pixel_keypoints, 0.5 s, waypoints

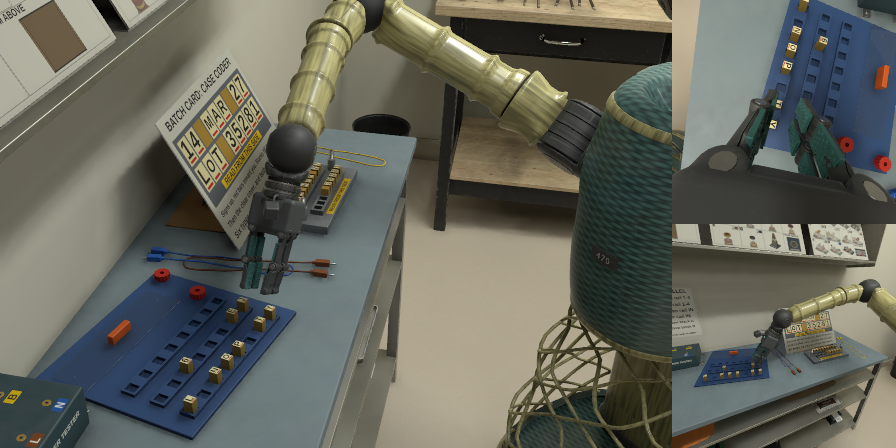R -128 97 1448, -23 97 4, -91 -23 35, 26. Base. Camera 939, 1 -85 -52

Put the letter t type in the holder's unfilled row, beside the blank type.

R434516488431625488406614488 B500500500
